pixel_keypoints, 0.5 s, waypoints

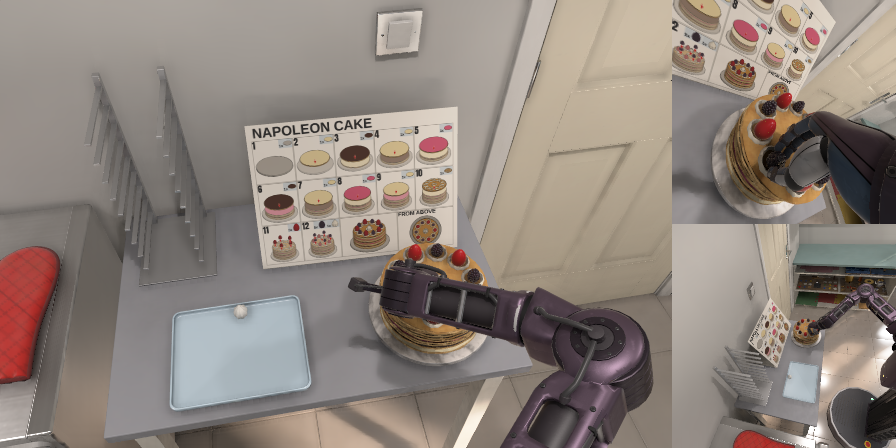R 132 138 935, 1 65 76, 47 -67 57, 18, tips 13 22 104, 19 54 105, 5 52 105, -8 35 51, -18 34 46. Base. Camera 1721, -1 -65 -76

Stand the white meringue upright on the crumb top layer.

R581554500568630497579600503t500497500i500504500m500506500r500500502l500500501 B500500500
